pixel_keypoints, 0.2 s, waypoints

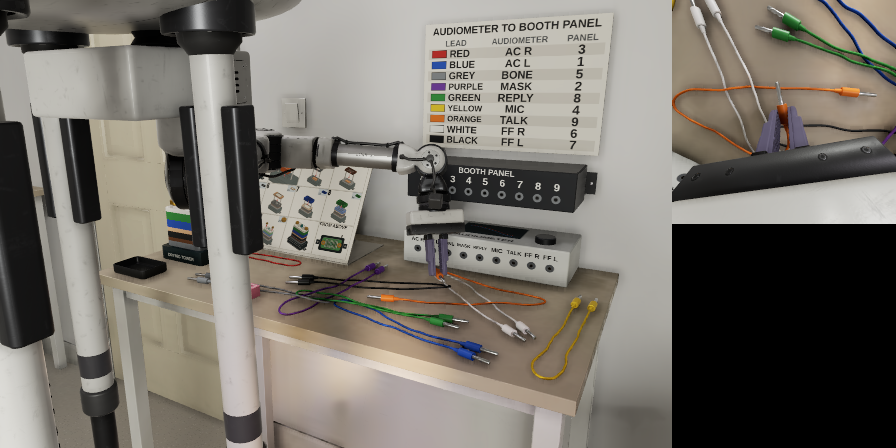R 208 93 1123, 5 100 -7, -99 4 -10, 12. Base. Camera 438, -1 -97 -26

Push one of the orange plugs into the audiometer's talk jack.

R601481496615566501606568497 B499500500
